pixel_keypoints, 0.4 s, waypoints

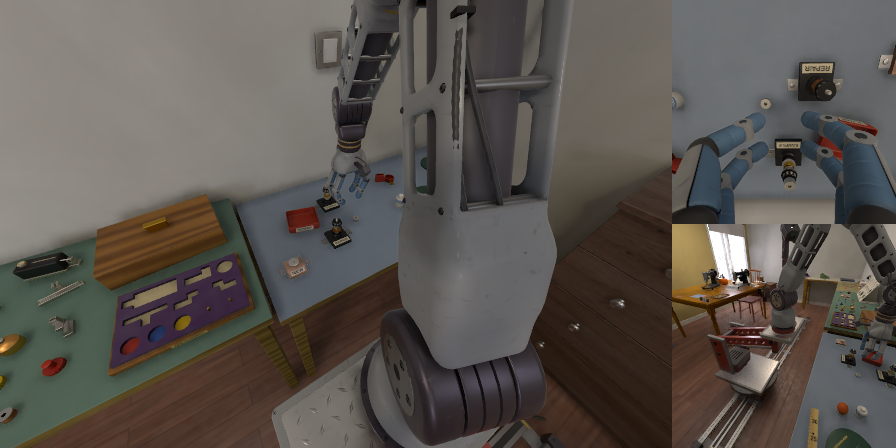R 34 -90 692, 0 70 71, -86 36 -35, 37, tips 18 -27 146, 18 26 147, -18 26 147, -18 -26 147. Base. Head -31 45. Camera 549, 0 -71 -71

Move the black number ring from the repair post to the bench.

R497422463504471465490479469t500500500i500500500m500500500r500500500 B500500500 E500499
